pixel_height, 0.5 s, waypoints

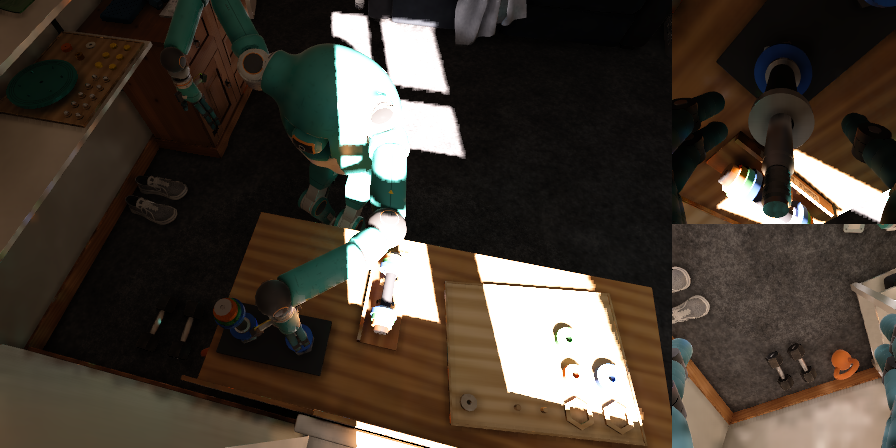R -527 991 989, -1 100 1, 82 1 -57, 126, tips 0 -75 146, 12 74 147, -12 74 147. L -152 968 233, 1 100 0, -51 0 86, 81, tips 0 50 146, 12 -49 147, -12 -48 147. Base. Camera 1181, -4 88 48, 100 4 0

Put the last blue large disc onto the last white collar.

R199115189499500499500t500500500i500500500m500500500 L295321217500500501506t500503500i500496500m500497500 B500500500
